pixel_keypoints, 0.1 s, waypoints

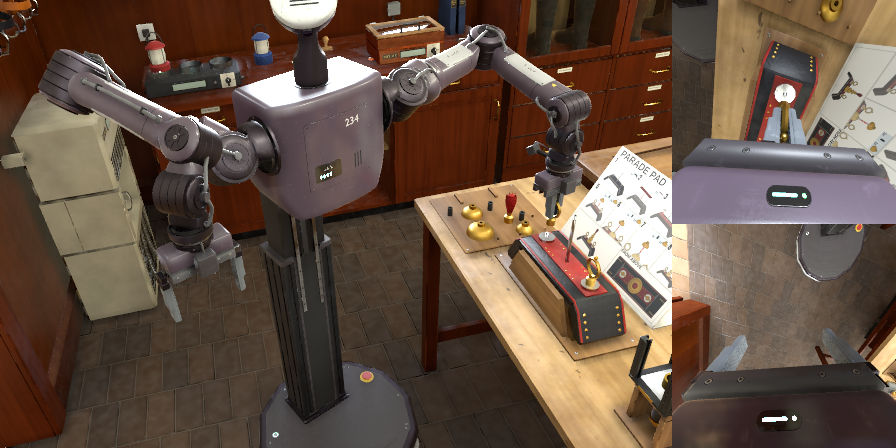R -217 125 1000, 7 82 57, 81 -38 45, 110. L 551 -30 1495, 7 82 57, 89 -31 32, 9. Base. Camera 1061, -7 -82 -57

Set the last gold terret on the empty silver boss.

R358522500337633500406583500 L721422502716481501711484502 B500500500
